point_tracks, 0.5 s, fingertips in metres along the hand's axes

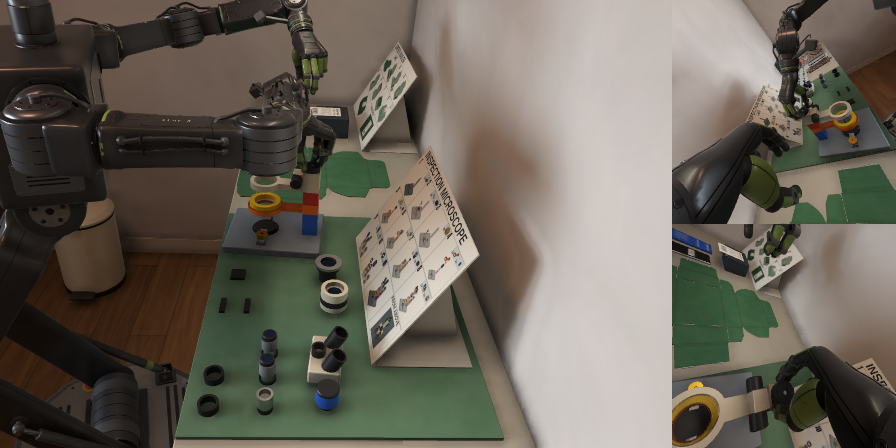R -59 -139 1255, -7 84 54, 68 -36 65, 29, tips 11 26 123, 24 65 124, 10 75 127, -10 40 58, -21 40 53. L -79 -353 1401, 1 92 39, -39 -36 85, 51, tips 15 -14 124, 24 -80 125, 6 -80 125, -10 -41 66, -21 -39 59. Base. Camera 778, 6 -84 -54
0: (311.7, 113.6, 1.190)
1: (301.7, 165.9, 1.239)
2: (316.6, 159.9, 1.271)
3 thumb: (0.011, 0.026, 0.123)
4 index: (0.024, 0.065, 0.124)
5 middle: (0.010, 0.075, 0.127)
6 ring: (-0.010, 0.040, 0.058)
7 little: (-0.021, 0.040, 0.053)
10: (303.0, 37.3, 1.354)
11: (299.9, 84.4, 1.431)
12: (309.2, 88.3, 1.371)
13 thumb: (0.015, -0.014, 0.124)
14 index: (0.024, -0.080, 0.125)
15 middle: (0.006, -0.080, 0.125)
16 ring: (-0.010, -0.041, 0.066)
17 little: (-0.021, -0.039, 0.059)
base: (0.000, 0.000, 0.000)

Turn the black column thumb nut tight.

0: (311.3, 113.5, 1.192)
1: (305.3, 163.5, 1.252)
2: (312.8, 161.8, 1.261)
3 thumb: (0.017, 0.047, 0.117)
4 index: (0.022, 0.055, 0.122)
5 middle: (0.006, 0.054, 0.120)
6 ring: (-0.011, 0.042, 0.057)
7 little: (-0.021, 0.041, 0.052)
10: (303.6, 37.4, 1.352)
11: (300.4, 84.6, 1.430)
12: (309.8, 88.6, 1.369)
15 middle: (0.006, -0.079, 0.125)
